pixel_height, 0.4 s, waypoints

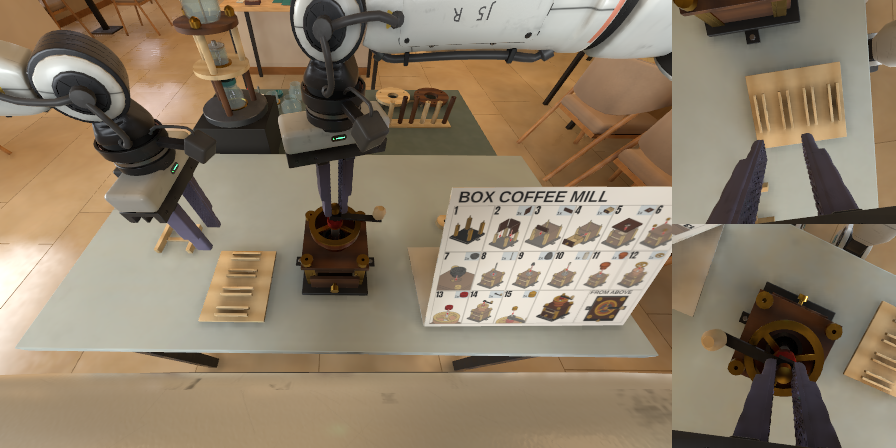R -2 320 268, 1 100 0, -97 0 -26, 17. L -233 359 238, 0 100 0, -1 0 -100, 38. Base. Head 0 54. Camera 537, 0 81 58, 100 0 0

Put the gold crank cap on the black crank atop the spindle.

R334205218500501501515 L206232179500500500500 E499499
